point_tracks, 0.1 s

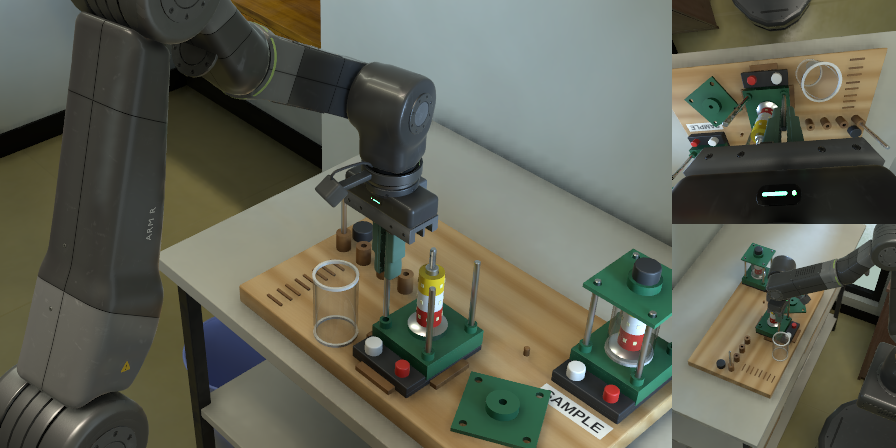R 63 50 1255, 0 81 59, -66 -44 60, 7. Base. Camera 946, 0 -80 -59
0: (390.3, 181.9, 1.184)
1: (394.7, 268.9, 1.247)
2: (379.3, 258.6, 1.263)
base: (0.000, 0.000, 0.000)

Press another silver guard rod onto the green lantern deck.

0: (390.5, 188.3, 1.188)
1: (392.9, 273.1, 1.254)
2: (381.5, 265.3, 1.266)
